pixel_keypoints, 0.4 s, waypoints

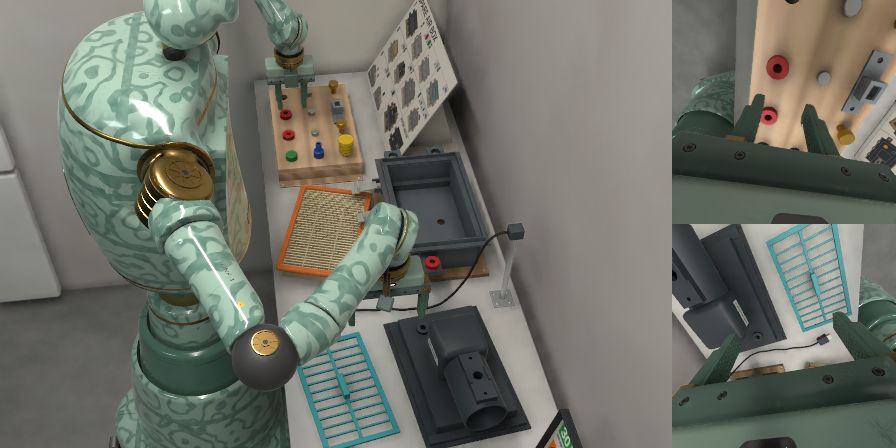R 87 155 1491, 1 69 72, -99 10 -8, 110. L -106 -291 2084, 1 70 71, 99 -9 7, 46. Base. Camera 1397, -1 -70 -72

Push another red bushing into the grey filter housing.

R551564500 L447260518463319517437322517 B500500500
